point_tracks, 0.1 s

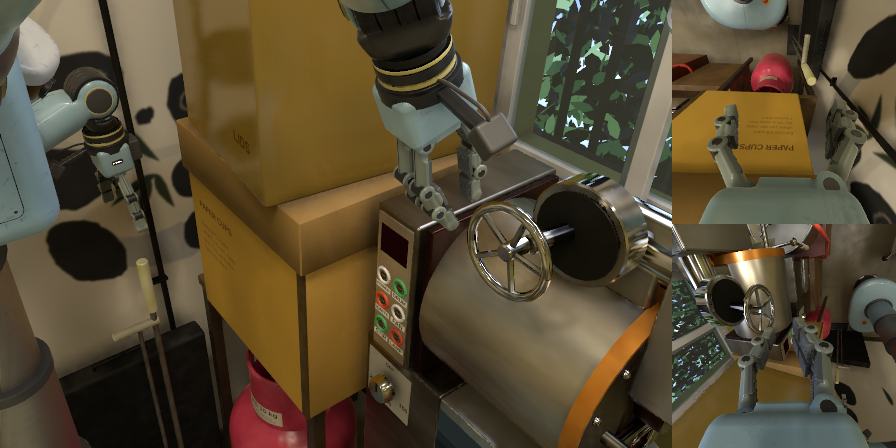R 112 -22 608, 32 66 68, -82 55 -15, 24. L -364 -18 1130, 6 80 60, -58 -46 67, 104. Camera 1650, 0 -83 -56
0: (424.7, 98.6, 0.526)
1: (471.9, 186.4, 0.611)
2: (434.7, 212.2, 0.604)
10: (109.4, 153.7, 1.058)
11: (115.3, 197.7, 1.171)
12: (141.0, 229.3, 1.088)

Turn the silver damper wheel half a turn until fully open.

0: (420.1, 124.2, 0.538)
1: (471.4, 195.8, 0.627)
2: (447.7, 230.3, 0.613)
10: (102.9, 155.9, 1.053)
11: (109.4, 199.8, 1.166)
12: (134.8, 231.8, 1.082)
